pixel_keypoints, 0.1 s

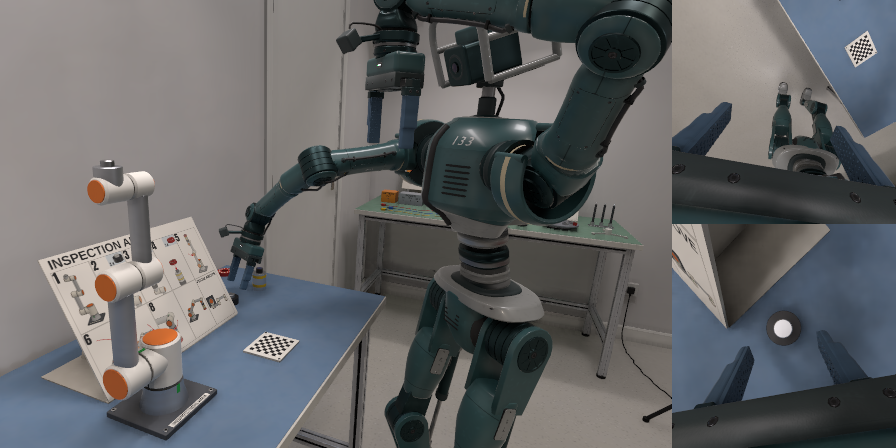R -294 171 1245, -30 95 2, -62 -21 75, 70. L 83 -136 659, -5 97 25, -31 -25 92, 110. Base. Camera 1348, 4 -97 -25

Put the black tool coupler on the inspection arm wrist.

R411534500406598500393583500 L557250500 B500500500
